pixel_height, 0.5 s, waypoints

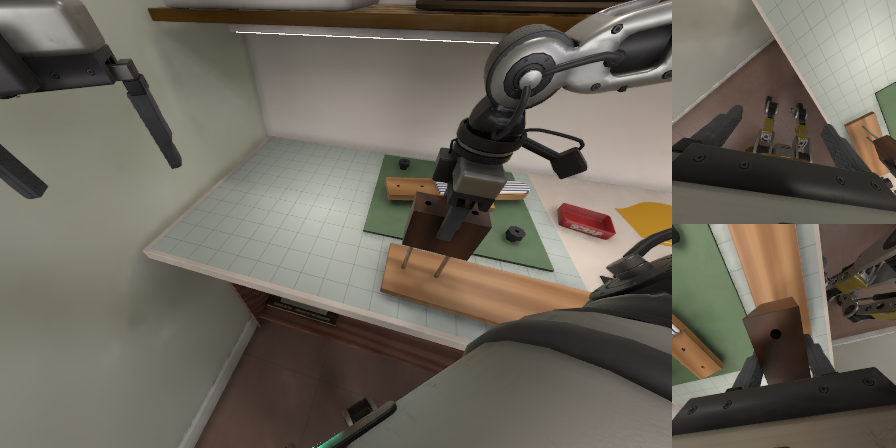R 180 261 259, 0 100 0, -32 0 -95, 50. L -235 125 199, 0 100 0, 90 0 43, 110. Base. Camera 439, 0 72 69, 100 0 0

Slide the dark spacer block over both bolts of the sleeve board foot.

R437234139500500500487 L104167314
